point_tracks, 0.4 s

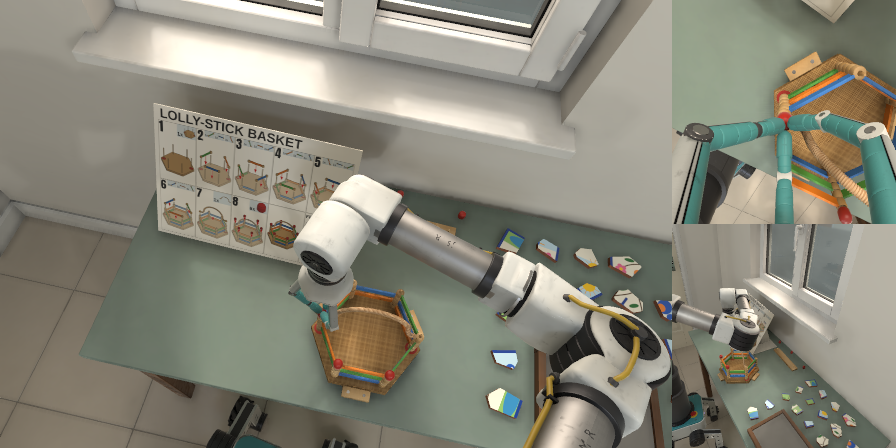R -26 159 858, -6 47 88, 98 20 -4, 4, tips 0 -6 200, 9 5 199, -7 5 199. Base. Camera 972, 6 -47 -88
0: (323.9, 286.3, 0.752)
1: (314.9, 307.5, 0.858)
2: (327.5, 310.2, 0.857)
3: (0.000, -0.006, 0.200)
4: (0.009, 0.005, 0.199)
5: (-0.007, 0.005, 0.199)
base: (0.000, 0.000, 0.000)

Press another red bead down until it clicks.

0: (324.0, 287.5, 0.758)
1: (316.0, 308.7, 0.865)
2: (326.5, 310.9, 0.864)
3: (0.000, -0.003, 0.200)
4: (0.004, 0.003, 0.199)
5: (-0.003, 0.002, 0.199)
